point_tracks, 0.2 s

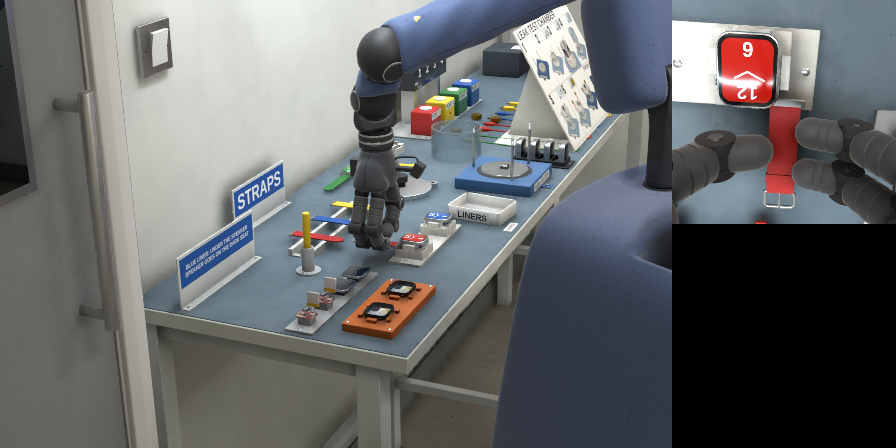R 80 32 1975, 6 93 37, -43 36 -83, 13, tips 0 -19 159, 15 17 161, -15 17 160. Base. Camera 768, -3 -93 -36
0: (377.2, 177.3, 1.931)
1: (384.2, 237.9, 1.989)
2: (376.7, 244.9, 1.961)
3: (0.000, -0.019, 0.159)
4: (0.015, 0.017, 0.161)
5: (-0.015, 0.017, 0.160)
base: (0.000, 0.000, 0.000)

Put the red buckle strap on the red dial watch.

0: (378.5, 176.6, 1.935)
1: (384.2, 238.5, 1.988)
2: (379.7, 242.7, 1.971)
3: (0.000, -0.007, 0.152)
4: (0.015, 0.007, 0.156)
5: (-0.015, 0.008, 0.155)
